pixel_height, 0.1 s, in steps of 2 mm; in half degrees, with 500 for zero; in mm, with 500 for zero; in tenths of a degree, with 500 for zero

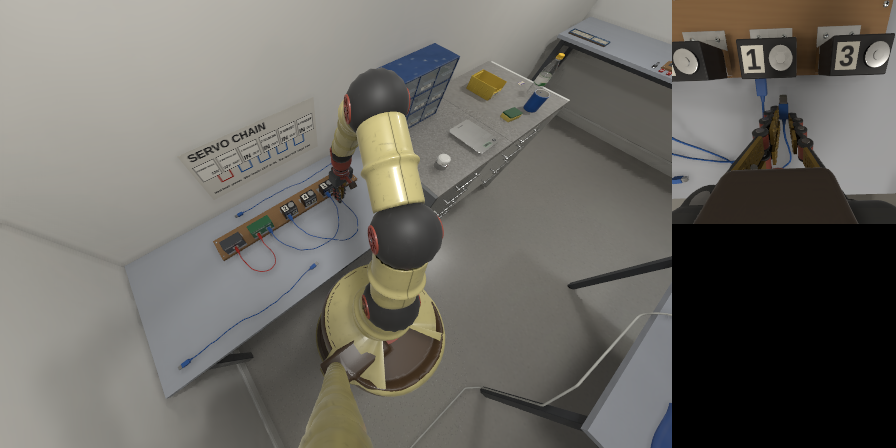R 21 859 606, 0 100 0, 79 0 61, 14. Base. Camera 1728, 0 88 47, 100 0 0

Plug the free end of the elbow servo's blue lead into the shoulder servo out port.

R338194434501499500486 B500500500
